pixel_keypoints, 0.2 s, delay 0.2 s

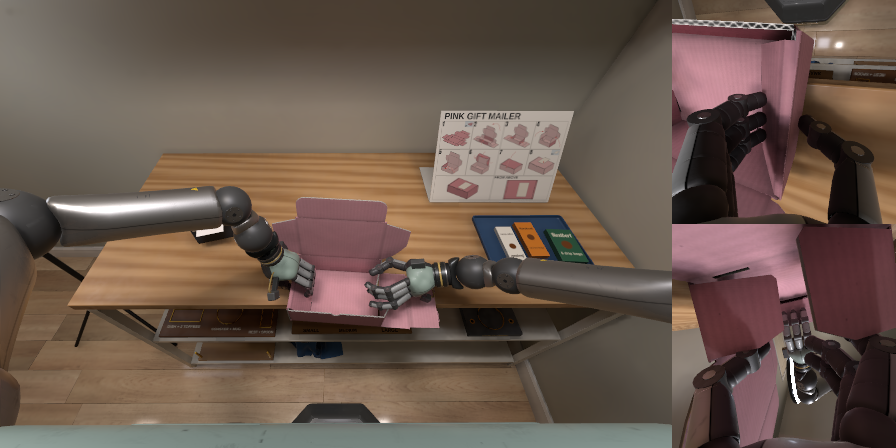R 98 144 709, -93 15 33, -15 68 -72, 37, tips 0 -24 143, 23 54 146, 0 30 146, -23 30 146. L -101 165 738, 30 63 72, -95 13 28, 33, tips 0 24 143, 23 -26 146, 0 -26 146, -23 -26 146. Base. Camera 719, 0 -63 -78

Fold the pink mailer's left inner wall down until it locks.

R585578510538569514537600506t500496501i500499501m500499500r500499500 L460558507457592505467594524t500492498i500507499m500507499r500506499 B500500500
